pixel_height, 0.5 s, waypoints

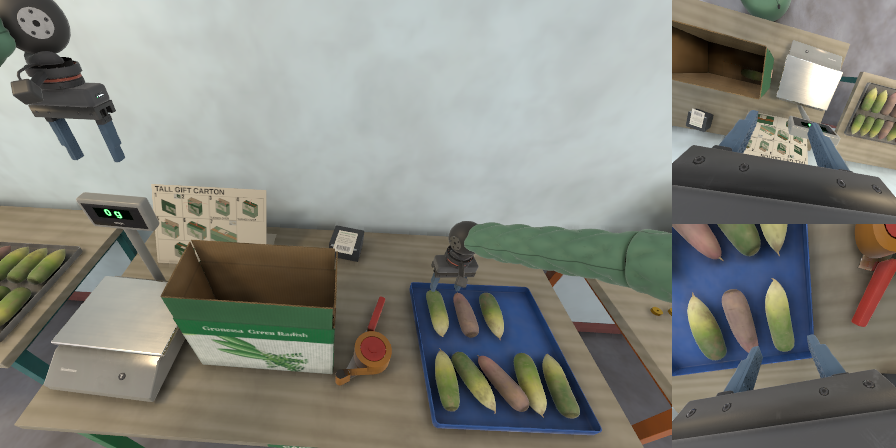R 349 753 549, 0 100 0, -100 0 -4, 64. L -444 298 510, -1 100 -7, -100 0 5, 70. Base. Camera 915, 2 68 74, 100 -2 0

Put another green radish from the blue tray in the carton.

R448287149501507500500 L095152618 B500500500
